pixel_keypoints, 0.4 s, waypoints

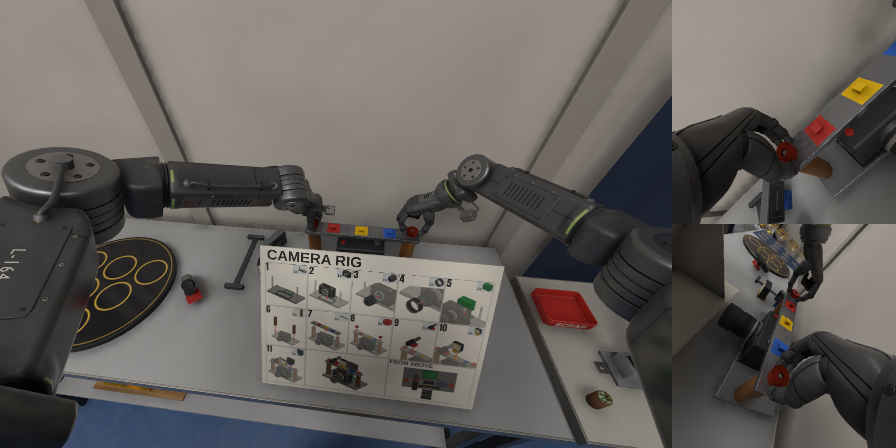R 192 16 674, 0 72 69, -94 -23 25, 24, tips 13 21 104, 20 58 106, 5 57 105, -9 33 56, -18 33 50. L -56 -2 694, -1 73 69, -21 67 -71, 24, tips 13 -23 104, 20 -58 106, 5 -60 106, -8 -33 56, -18 -33 50. Base. Camera 1432, 0 -72 -70

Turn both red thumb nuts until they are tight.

R586451499579513498571506501t501513497i499494498m500495498r500500497l501500497 L475440497477503507479491491t501490497i499507499m500507497r500500498l501500499 B500500500
